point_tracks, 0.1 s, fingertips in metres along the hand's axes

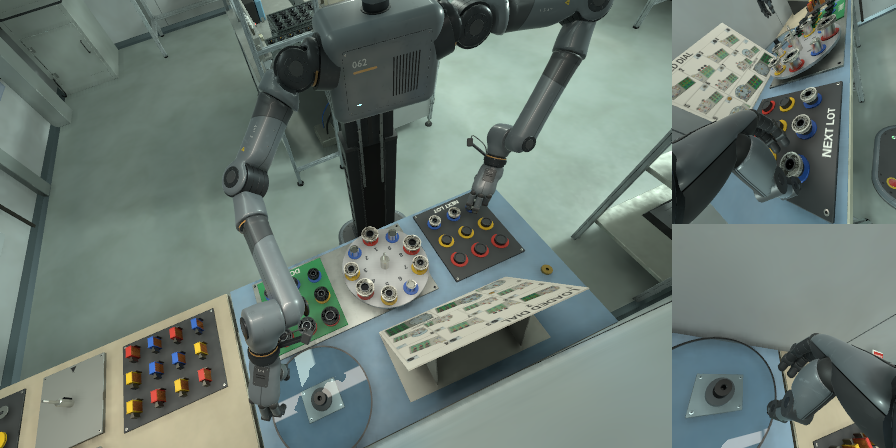R -124 386 743, 14 53 84, -19 84 -50, 46, tips 16 16 124, 26 77 124, 6 78 125, -13 40 66. L 465 -79 1081, 14 53 84, 43 -79 43, 47, tips 17 -15 123, 26 -78 124, 6 -79 124, -13 -40 67. Base. Camera 932, -14 -54 -83
0: (264.2, 384.6, 0.643)
1: (285.0, 375.1, 0.760)
2: (277.1, 406.4, 0.727)
3 thumb: (0.016, 0.016, 0.124)
4 index: (0.026, 0.077, 0.124)
5 middle: (0.006, 0.078, 0.125)
6 ring: (-0.013, 0.040, 0.066)
10: (482.2, 176.3, 0.981)
11: (475.8, 192.1, 1.095)
12: (470.9, 207.3, 1.067)
13 thumb: (0.017, -0.015, 0.123)
14 index: (0.026, -0.078, 0.124)
15 middle: (0.006, -0.079, 0.124)
16 ring: (-0.013, -0.040, 0.067)
base: (0.000, 0.000, 0.000)

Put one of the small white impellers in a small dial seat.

0: (264.1, 384.8, 0.643)
1: (284.9, 375.2, 0.760)
2: (277.1, 406.6, 0.727)
3 thumb: (0.016, 0.015, 0.124)
4 index: (0.026, 0.078, 0.124)
10: (481.6, 178.1, 0.987)
11: (475.0, 194.4, 1.101)
12: (470.7, 207.8, 1.075)
13 thumb: (0.017, -0.019, 0.123)
14 index: (0.026, -0.073, 0.124)
15 middle: (0.006, -0.074, 0.124)
16 ring: (-0.013, -0.040, 0.066)
